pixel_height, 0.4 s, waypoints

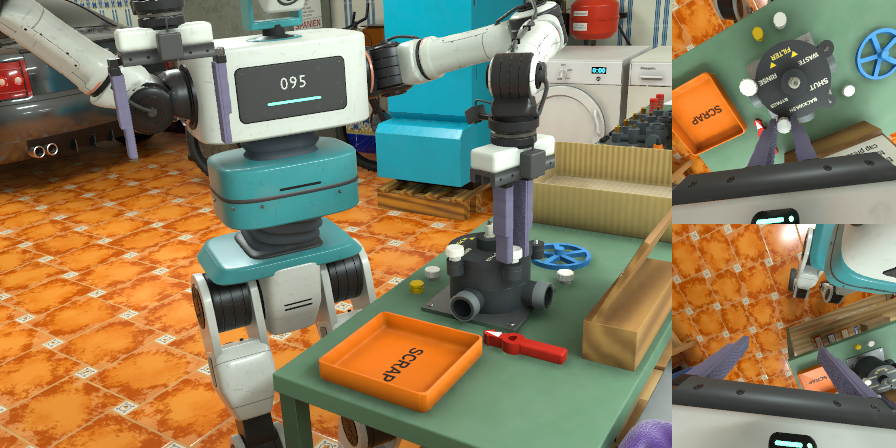R -247 221 1021, 0 100 0, 92 0 40, 128. L 234 412 977, 1 100 0, 80 0 59, 25. Camera 528, -2 34 94, 100 7 0

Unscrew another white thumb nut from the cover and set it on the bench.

R179141308500500500500 L512248119500402500475
